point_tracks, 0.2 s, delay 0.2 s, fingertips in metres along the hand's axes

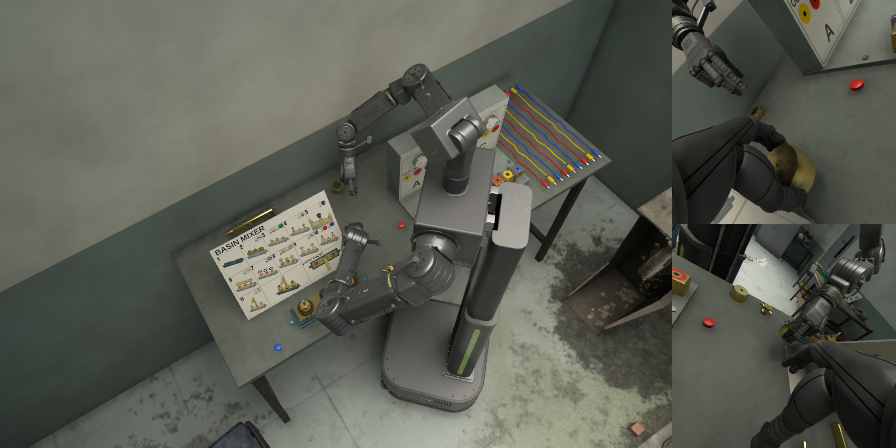R 64 -148 1908, 8 52 85, 1 85 -52, 81, tips 12 -7 104, 20 86 105, 5 86 105, -9 34 55, -18 33 50. L 81 58 1850, 7 52 85, 6 85 -52, 45, tips 13 -12 104, 20 -69 106, 5 -70 105, -8 -34 49, -17 -33 44. Base. Camera 1692, -8 -52 -85
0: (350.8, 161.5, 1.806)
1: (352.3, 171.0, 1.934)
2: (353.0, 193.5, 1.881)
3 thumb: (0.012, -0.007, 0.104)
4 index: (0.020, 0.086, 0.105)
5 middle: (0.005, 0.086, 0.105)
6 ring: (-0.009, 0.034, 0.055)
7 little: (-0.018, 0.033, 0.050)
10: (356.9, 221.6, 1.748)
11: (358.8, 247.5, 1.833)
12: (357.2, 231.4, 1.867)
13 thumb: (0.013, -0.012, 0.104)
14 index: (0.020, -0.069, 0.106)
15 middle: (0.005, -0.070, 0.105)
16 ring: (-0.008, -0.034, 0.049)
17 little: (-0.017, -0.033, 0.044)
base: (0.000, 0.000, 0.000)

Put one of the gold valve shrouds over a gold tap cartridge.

0: (350.9, 161.4, 1.806)
1: (352.3, 170.9, 1.934)
2: (353.0, 193.4, 1.882)
3 thumb: (0.012, -0.007, 0.105)
4 index: (0.020, 0.085, 0.105)
7 little: (-0.018, 0.033, 0.049)
10: (357.4, 239.3, 1.650)
11: (358.6, 264.1, 1.739)
12: (358.8, 250.6, 1.765)
13 thumb: (0.014, -0.034, 0.100)
14 index: (0.019, -0.058, 0.105)
15 middle: (0.005, -0.057, 0.102)
16 ring: (-0.008, -0.034, 0.048)
17 little: (-0.017, -0.034, 0.044)
